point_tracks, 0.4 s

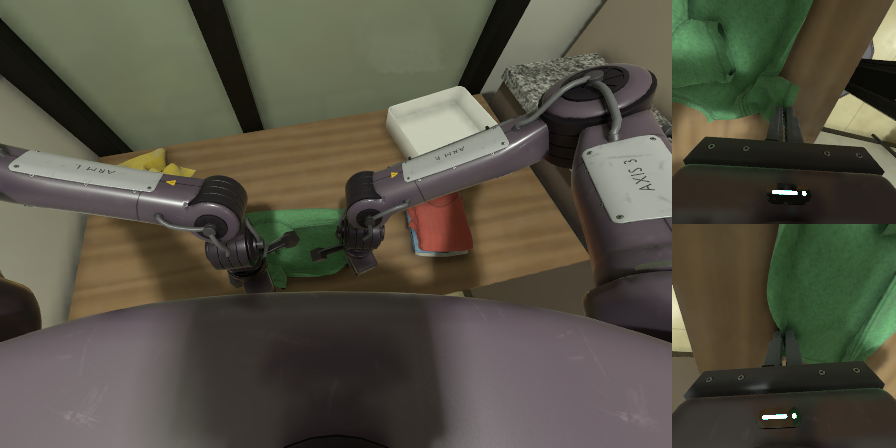R 40 89 686, -4 37 93, -42 -85 33, 5. L -157 134 607, 1 47 88, 41 80 -43, 3. Base. Head 0 64. Camera 671, 0 -44 -90
0: (356.0, 243.9, 0.575)
1: (353.0, 262.6, 0.682)
2: (348.7, 253.9, 0.690)
10: (249.7, 264.6, 0.502)
11: (266.8, 287.2, 0.602)
12: (263.6, 277.8, 0.613)
base: (0.000, 0.000, 0.000)
head: (0.002, 1.118)

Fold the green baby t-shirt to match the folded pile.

0: (354.5, 235.8, 0.568)
1: (353.4, 259.0, 0.671)
2: (349.4, 249.7, 0.682)
10: (248.0, 248.8, 0.502)
11: (265.4, 276.5, 0.599)
12: (263.1, 266.4, 0.611)
base: (0.000, 0.000, -0.001)
